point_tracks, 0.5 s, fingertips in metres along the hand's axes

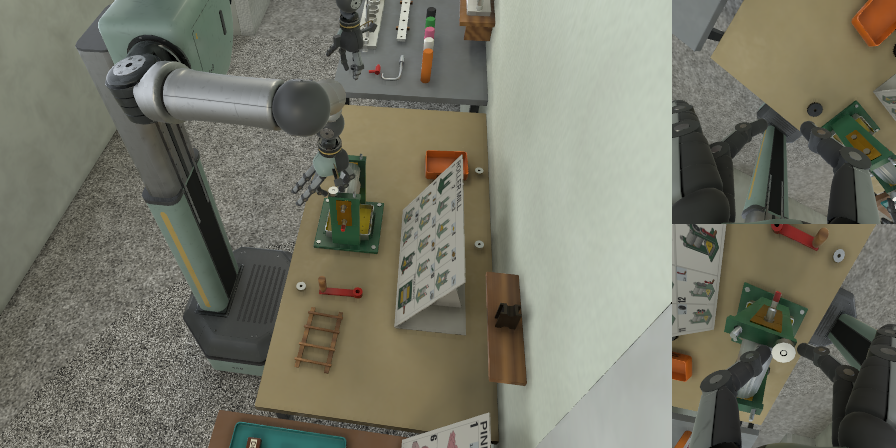R -8 -94 1384, 4 62 79, -95 26 -15, 30, tips 0 -25 145, 23 101 131, 0 23 146, -23 101 131. L 47 -484 1597, 4 62 78, 50 66 -56, 38, tips 0 29 145, 23 -100 131, 0 -27 147, -23 -103 129. Base. Camera 1277, -5 -62 -78
0: (329.8, 156.7, 1.290)
1: (340.9, 186.0, 1.388)
2: (323.3, 190.7, 1.381)
3 thumb: (0.000, -0.025, 0.145)
4 index: (0.023, 0.101, 0.131)
5 middle: (0.000, 0.023, 0.146)
6 ring: (-0.023, 0.101, 0.131)
10: (349.0, 34.1, 1.504)
11: (354.6, 73.6, 1.581)
12: (345.2, 64.5, 1.613)
13 thumb: (0.000, 0.029, 0.145)
14 index: (0.023, -0.100, 0.131)
15 middle: (0.000, -0.027, 0.147)
16 ring: (-0.023, -0.103, 0.129)
base: (0.000, 0.000, 0.000)

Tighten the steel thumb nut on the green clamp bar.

0: (329.9, 156.5, 1.290)
1: (334.1, 181.6, 1.399)
2: (330.5, 195.2, 1.369)
4 index: (0.023, 0.103, 0.129)
6 ring: (-0.023, 0.103, 0.130)
10: (348.9, 34.1, 1.503)
11: (354.5, 73.6, 1.581)
12: (345.1, 64.5, 1.613)
13 thumb: (0.000, 0.028, 0.145)
14 index: (0.023, -0.103, 0.128)
16 ring: (-0.023, -0.104, 0.129)
